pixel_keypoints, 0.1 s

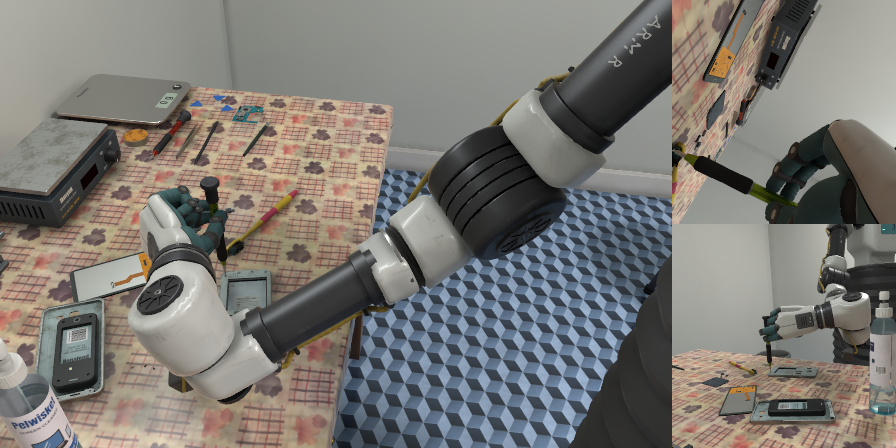R -153 -10 717, 41 -41 82, -90 -29 31, 4, tips 15 37 124, 24 56 125, 6 57 125, -10 37 58, -21 40 53. Camera 577, 1 -76 -65

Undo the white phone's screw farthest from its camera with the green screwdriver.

R337563493386489507370486500t503527488i498487495m499485492r500500500l500500500
